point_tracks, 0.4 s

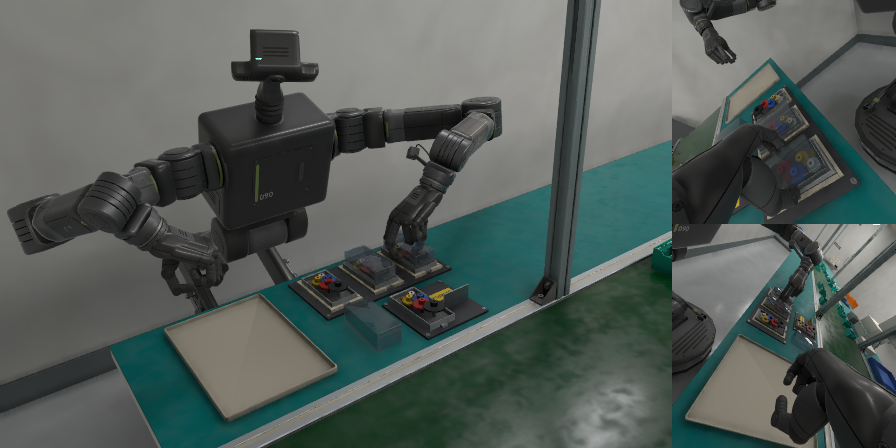R -228 115 1050, 7 90 43, 92 -22 32, 7, tips 18 31 107, 18 63 108, 6 43 74, -10 40 66, -21 39 60. L 151 51 1323, 7 90 43, 84 -28 46, 46, tips 14 -15 124, 23 -76 125, 6 -76 125, -10 -42 56, -22 -41 52. Base. Camera 661, -7 -90 -43
0: (186.9, 227.4, 0.999)
1: (191.1, 293.6, 1.046)
2: (207.1, 289.5, 1.055)
3: (0.018, 0.031, 0.107)
4: (0.018, 0.063, 0.108)
5: (0.006, 0.043, 0.074)
6: (-0.010, 0.040, 0.066)
7: (-0.021, 0.039, 0.060)
10: (405.6, 194.9, 1.271)
11: (418.7, 242.4, 1.338)
12: (394.1, 251.7, 1.308)
13: (0.014, -0.015, 0.124)
14: (0.023, -0.076, 0.125)
15: (0.006, -0.076, 0.125)
16: (-0.010, -0.042, 0.056)
17: (-0.022, -0.041, 0.052)
base: (0.000, 0.000, 0.000)

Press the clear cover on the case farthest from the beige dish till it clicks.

0: (187.2, 227.7, 0.999)
1: (191.4, 293.8, 1.046)
2: (207.0, 289.8, 1.055)
4: (0.017, 0.062, 0.108)
6: (-0.010, 0.040, 0.065)
10: (405.5, 196.9, 1.273)
11: (415.9, 245.2, 1.337)
12: (396.9, 252.5, 1.313)
13: (0.016, -0.034, 0.120)
14: (0.023, -0.066, 0.124)
15: (0.006, -0.066, 0.122)
17: (-0.022, -0.042, 0.051)
